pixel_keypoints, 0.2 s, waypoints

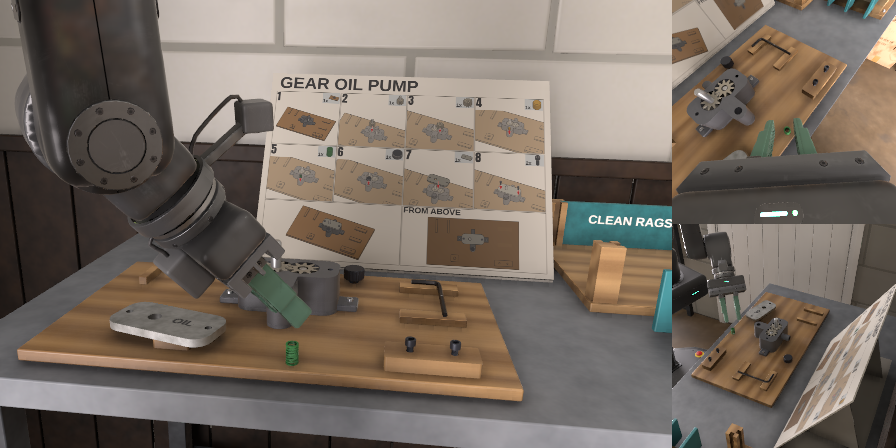R -46 70 487, 51 63 58, 59 24 -77, 27. Camera 272, 3 -96 -27

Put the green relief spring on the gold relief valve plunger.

R359504493435621494462649493
